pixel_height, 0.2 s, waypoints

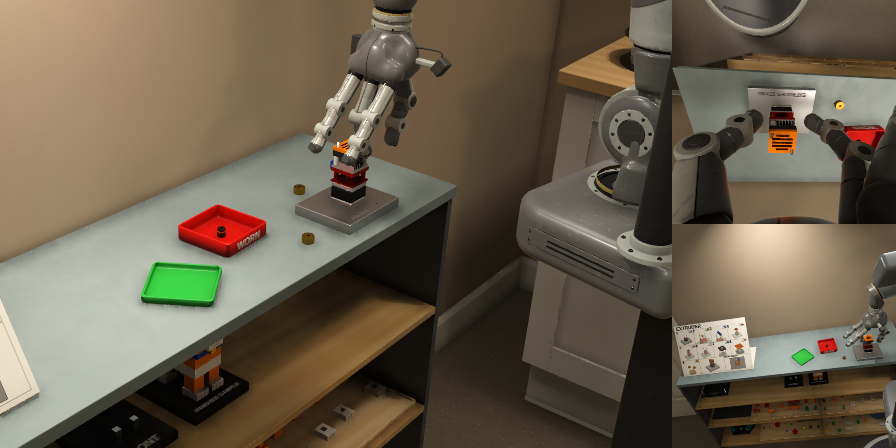R 102 614 1514, -3 100 -3, -59 -4 -81, 49, tips 0 -37 176, 30 123 158, 0 35 178, -30 124 157. Camera 757, 3 45 89, 100 -6 0

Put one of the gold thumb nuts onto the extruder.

R378137142500500500555t500465504i500503498m500532504r500500500
